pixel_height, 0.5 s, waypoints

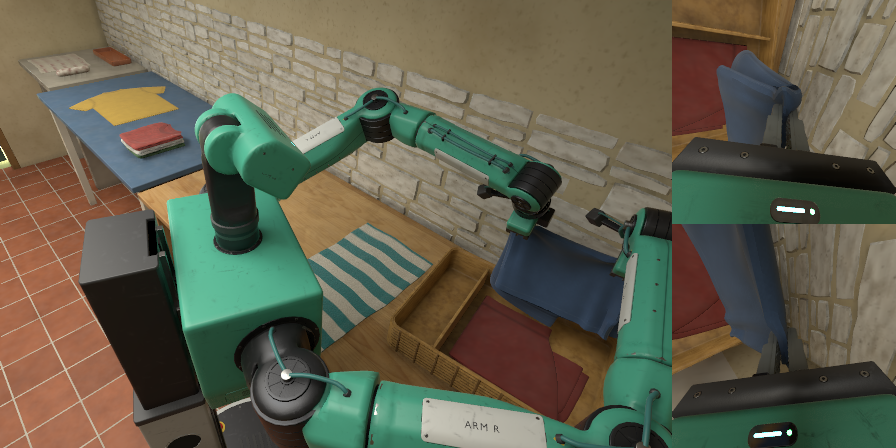R 617 553 591, 37 80 47, 50 -60 63, 10. L 460 553 715, 38 81 46, 51 -59 63, 7. Base. Camera 915, 2 62 79, 100 -4 0

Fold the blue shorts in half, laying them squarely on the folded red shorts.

R628250361503500497496 L534213361503500498498 B500500500
